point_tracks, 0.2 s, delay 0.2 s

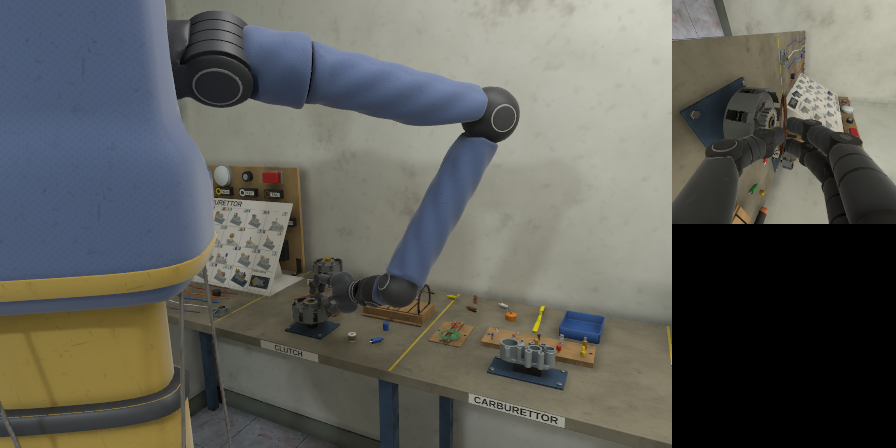R -48 201 1408, -55 14 82, -21 -98 3, 0, tips 0 -9 176, 15 10 178, -15 10 177. Base. Camera 632, -4 -97 -22
0: (341.9, 291.6, 1.310)
1: (319.1, 296.1, 1.408)
2: (317.7, 289.3, 1.409)
3: (0.000, -0.009, 0.176)
4: (0.015, 0.010, 0.178)
5: (-0.015, 0.010, 0.177)
base: (0.000, 0.000, 0.000)

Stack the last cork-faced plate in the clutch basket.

0: (342.0, 295.6, 1.312)
1: (319.4, 299.7, 1.410)
2: (317.9, 292.9, 1.410)
3: (0.000, 0.013, 0.163)
4: (0.015, -0.007, 0.169)
5: (-0.015, -0.007, 0.169)
